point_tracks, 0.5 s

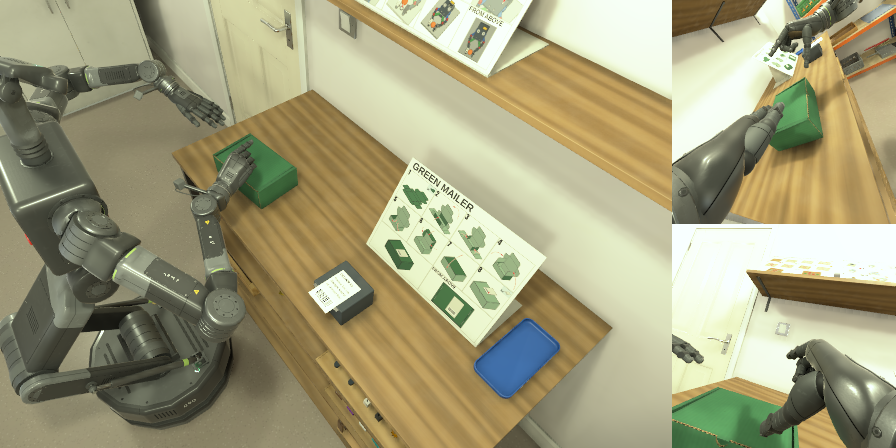R -274 -188 1356, 16 -34 93, 48 -80 -37, 71, tips 15 -12 123, 15 105 124, 6 44 74, -10 40 66, -22 39 59. L -459 -322 1551, 23 71 67, -86 -18 49, 30, tips 55 -104 74, 27 -143 97, 4 -154 102, -17 -145 97, -40 -123 85. Base. Camera 1932, 0 -63 -78
0: (226.2, 168.0, 1.245)
1: (235.4, 171.7, 1.373)
2: (247.9, 145.3, 1.339)
3: (0.015, -0.012, 0.123)
4: (0.015, 0.105, 0.124)
5: (0.006, 0.044, 0.074)
6: (-0.010, 0.040, 0.066)
7: (-0.022, 0.039, 0.059)
10: (181.6, 94.8, 1.471)
11: (192.7, 126.2, 1.563)
12: (203.3, 127.3, 1.539)
13: (0.055, -0.104, 0.074)
14: (0.027, -0.143, 0.097)
15: (0.004, -0.154, 0.102)
16: (-0.017, -0.145, 0.097)
17: (-0.040, -0.123, 0.085)
base: (0.000, 0.000, 0.000)

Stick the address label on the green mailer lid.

0: (226.2, 168.0, 1.245)
1: (235.4, 171.7, 1.373)
2: (247.9, 145.2, 1.339)
4: (0.015, 0.106, 0.124)
5: (0.006, 0.043, 0.075)
7: (-0.021, 0.039, 0.059)
10: (181.7, 94.8, 1.471)
11: (192.8, 126.2, 1.563)
12: (203.3, 127.3, 1.539)
13: (0.056, -0.104, 0.074)
base: (0.011, -0.046, -0.130)
